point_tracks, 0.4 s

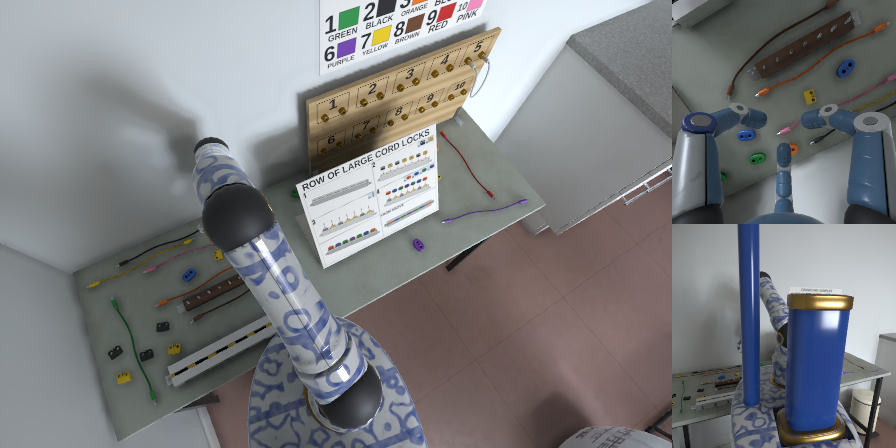R -281 17 941, -7 65 75, -89 -39 25, 41, tips 0 -29 133, 25 14 132, -25 14 132. Base. Camera 1016, 4 -41 -91
0: (221.8, 197.5, 0.851)
1: (238.8, 234.1, 0.933)
2: (220.1, 225.0, 0.949)
3: (0.000, -0.029, 0.133)
4: (0.025, 0.014, 0.132)
5: (-0.025, 0.014, 0.132)
base: (0.000, 0.000, 0.000)

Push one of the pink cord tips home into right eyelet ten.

0: (199.0, 194.5, 0.839)
1: (235.4, 211.4, 0.943)
2: (214.4, 218.1, 0.951)
4: (0.026, 0.015, 0.132)
5: (-0.025, 0.015, 0.132)
